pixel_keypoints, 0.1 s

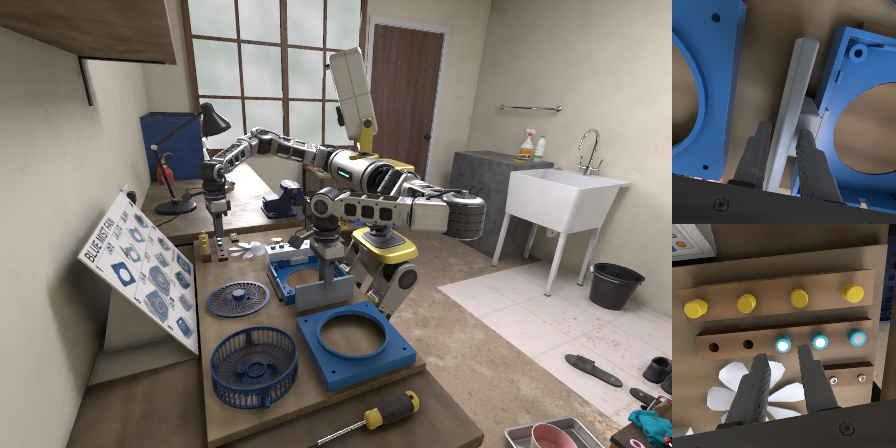R -399 29 1085, -3 93 36, -52 -32 79, 26. L -26 146 804, -2 93 37, -40 -34 85, 24. Base. Camera 514, 3 -93 -36

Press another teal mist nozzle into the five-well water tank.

R379465502384519502381512502 L489520500486578500492591500 B500500500
